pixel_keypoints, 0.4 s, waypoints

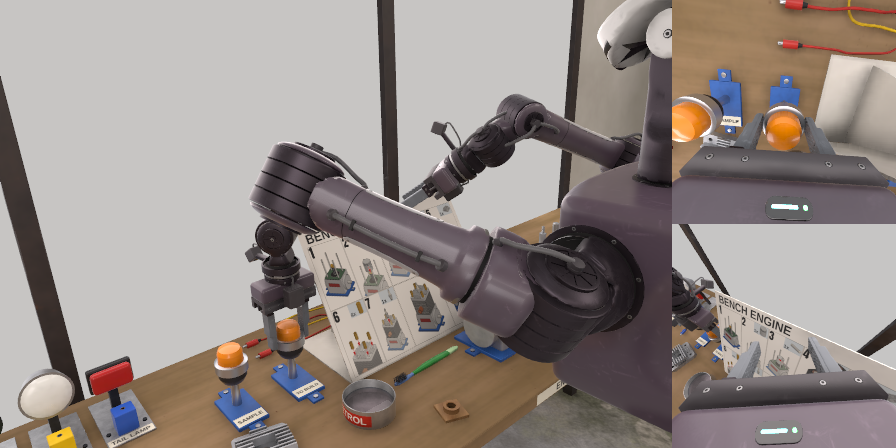R 145 -45 1112, -74 51 45, 32 -33 89, 69. L -90 210 1002, 6 94 33, 79 -25 56, 58. Base. Camera 618, -6 -94 -33

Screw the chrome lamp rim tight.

R616418500564476500572456500 L446578498476657489428672507 B500500500
